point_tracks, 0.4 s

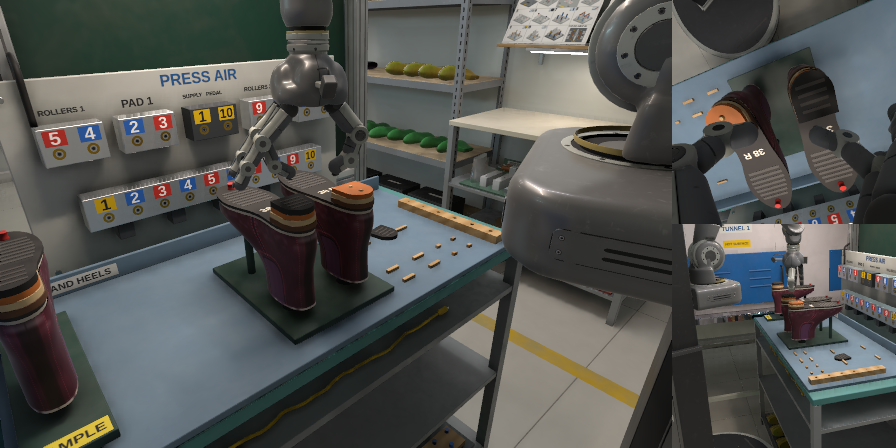R -37 -82 680, 1 92 39, -96 12 -25, 53, tips 0 -39 161, 30 114 165, 0 37 164, -30 116 164. Base. Camera 479, -2 -91 -42
0: (308.7, 92.4, 0.633)
1: (333.5, 169.3, 0.689)
2: (288.6, 173.4, 0.671)
3: (0.000, -0.039, 0.161)
4: (0.030, 0.114, 0.165)
5: (0.000, 0.037, 0.164)
6: (-0.030, 0.116, 0.164)
base: (0.000, 0.000, 0.000)

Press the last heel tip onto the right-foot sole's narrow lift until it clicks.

0: (342.4, 93.1, 0.707)
1: (362.0, 165.7, 0.746)
2: (322.5, 162.0, 0.767)
4: (0.030, 0.125, 0.157)
5: (0.000, 0.037, 0.163)
6: (-0.030, 0.124, 0.158)
